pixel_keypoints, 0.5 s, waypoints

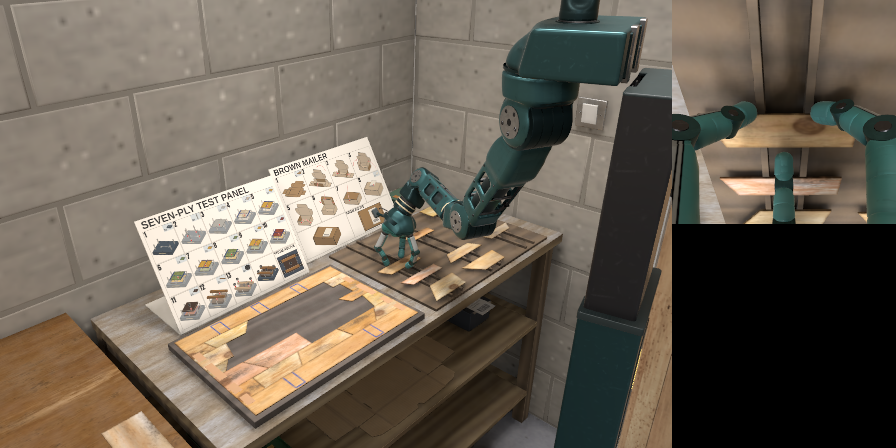R 181 102 1678, 4 90 44, 97 -13 19, 54, tips 0 -36 152, 31 18 152, -31 18 152. Base. Camera 867, -3 -90 -44

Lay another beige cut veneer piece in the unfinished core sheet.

R562495500553553502569549499t500514500i488493500m512493500 B500500500
